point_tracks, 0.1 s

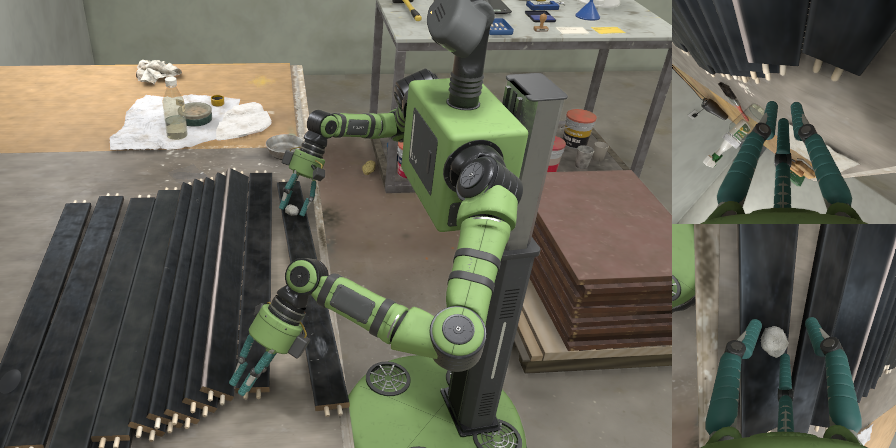R -119 -45 1756, -37 92 11, -50 -10 -86, 58. L -168 288 1217, -51 85 10, 56 25 79, 19. Camera 1011, 3 -82 -57
0: (306.1, 162.8, 1.743)
1: (297.5, 207.6, 1.789)
2: (280.8, 204.1, 1.723)
10: (275.3, 327.2, 1.205)
11: (248.9, 383.7, 1.232)
12: (234.5, 382.4, 1.201)

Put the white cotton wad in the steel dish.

0: (306.1, 162.8, 1.742)
1: (293.3, 206.7, 1.772)
2: (285.3, 205.0, 1.740)
10: (275.3, 327.2, 1.205)
11: (248.9, 383.7, 1.232)
12: (234.4, 382.4, 1.202)
